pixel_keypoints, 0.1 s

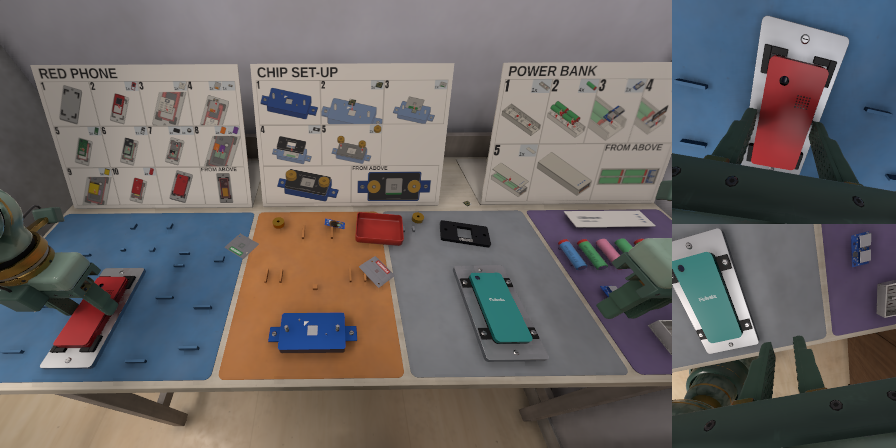R 377 110 356, 0 67 74, 100 -1 1, 21. L -408 136 445, 0 68 74, 100 -1 0, 57. Base. Head 0 48. Camera 452, 0 -67 -74

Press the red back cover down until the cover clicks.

R869544500 L191561498279621498226622498 B500500500
